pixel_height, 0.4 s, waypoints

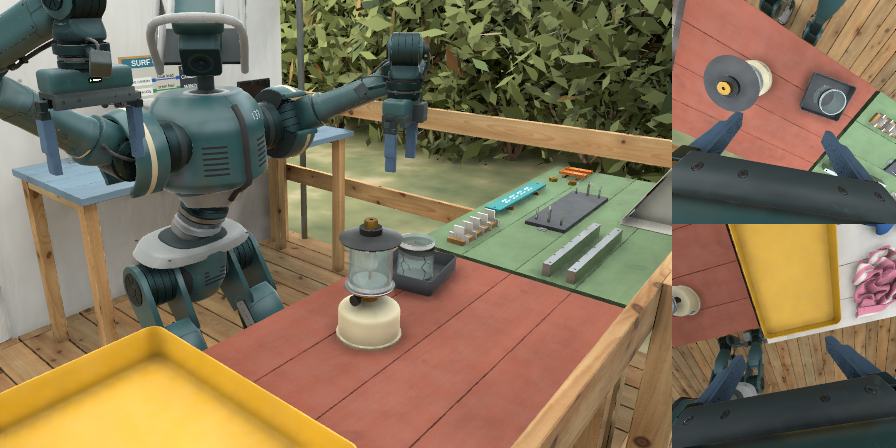R -330 203 783, 0 100 0, -66 0 -75, 110. L 129 295 1121, 0 100 -1, 42 1 91, 110. Base. Camera 632, 0 36 93, 100 0 0

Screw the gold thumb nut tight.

done
